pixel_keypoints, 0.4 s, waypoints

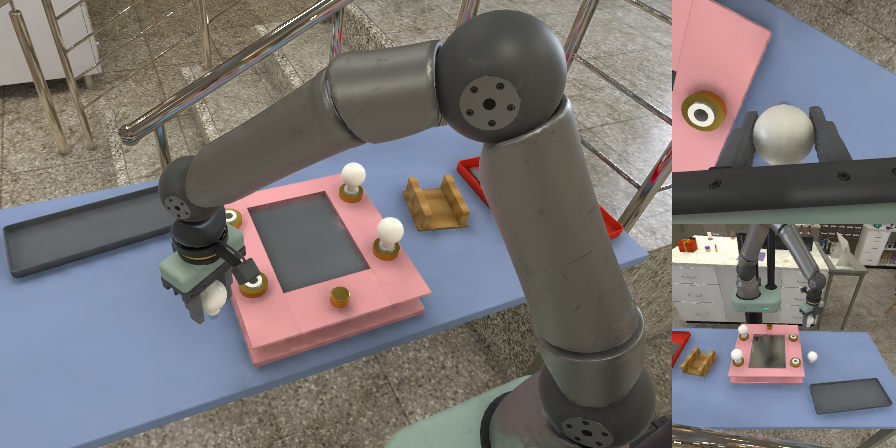R -184 115 763, -8 70 71, -58 54 -60, 46. Base. Camera 1626, 8 -70 -71

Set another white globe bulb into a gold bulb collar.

R374516505380574505385623504 B500500500
